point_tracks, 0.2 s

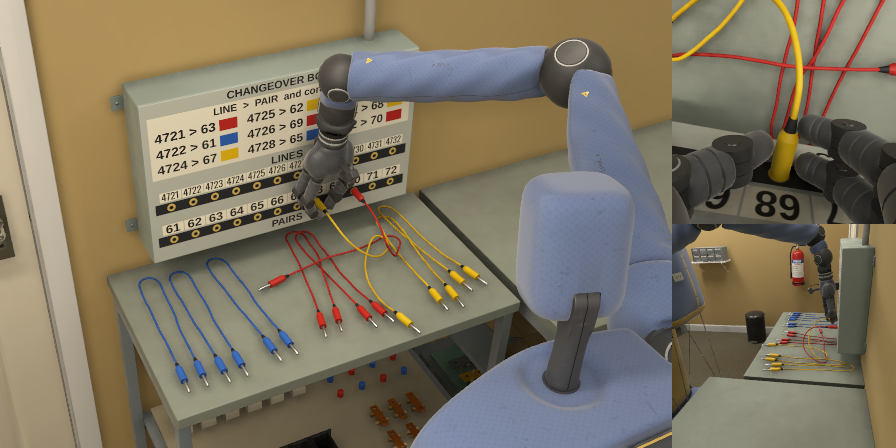R -29 -42 2023, -12 71 70, -82 33 -47, 16, tips 0 -19 175, 15 19 178, -15 19 178. Base. Camera 1312, 3 -80 -60
0: (328.0, 161.3, 1.940)
1: (328.3, 200.8, 2.032)
2: (314.5, 206.2, 2.015)
3: (0.000, -0.019, 0.175)
4: (0.015, 0.019, 0.178)
5: (-0.015, 0.019, 0.178)
base: (0.000, 0.000, 0.000)

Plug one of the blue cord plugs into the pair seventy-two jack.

0: (331.9, 157.0, 1.918)
1: (332.7, 197.6, 2.009)
2: (318.0, 203.9, 1.989)
3: (0.000, -0.021, 0.176)
4: (0.015, 0.020, 0.178)
5: (-0.015, 0.020, 0.178)
